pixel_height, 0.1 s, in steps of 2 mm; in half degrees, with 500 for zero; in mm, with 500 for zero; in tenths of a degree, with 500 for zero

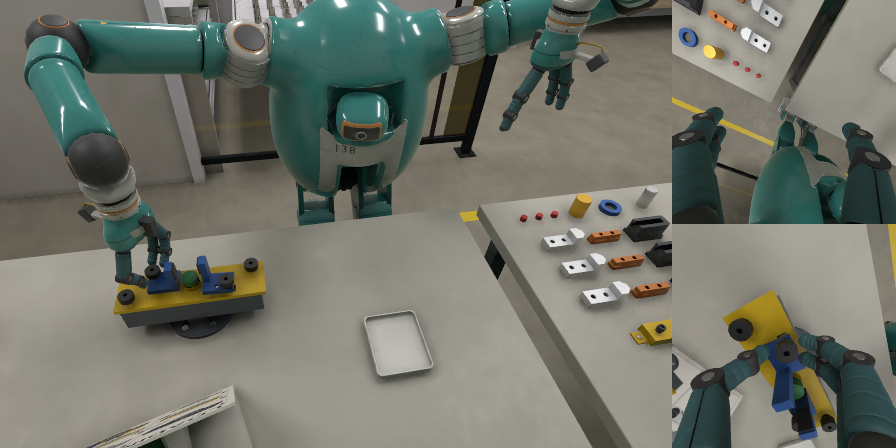R -314 582 469, 0 100 0, 23 0 97, 31, tips 0 -24 145, 12 24 146, -12 24 147. L 369 396 702, 0 100 -1, -81 -1 -59, 126, tips 0 75 145, 12 -74 147, -12 -74 147. Base. Camera 1548, 1 70 71, 100 -2 0

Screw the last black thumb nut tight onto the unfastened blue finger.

R149269483500450500501t500499501i500501500m500500500 L532110576 B500500500
